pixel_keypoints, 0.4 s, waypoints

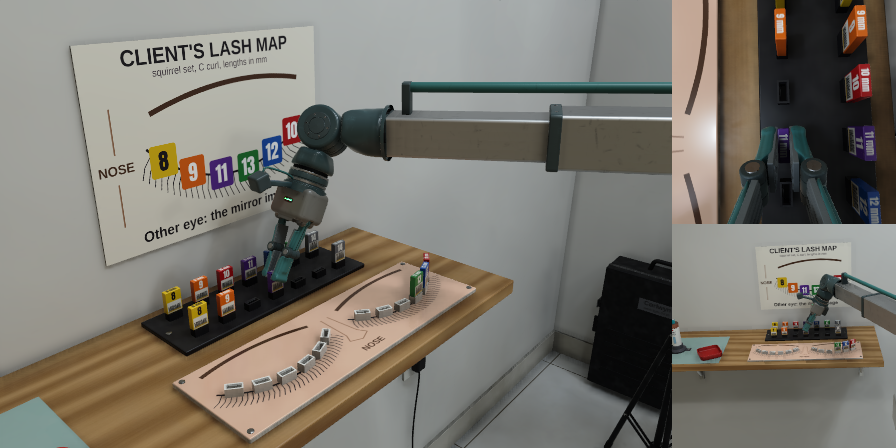R -92 72 942, -33 95 -1, -74 -25 63, 8. Camera 461, -1 -93 -37

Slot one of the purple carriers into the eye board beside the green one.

R477429482455542485447537481
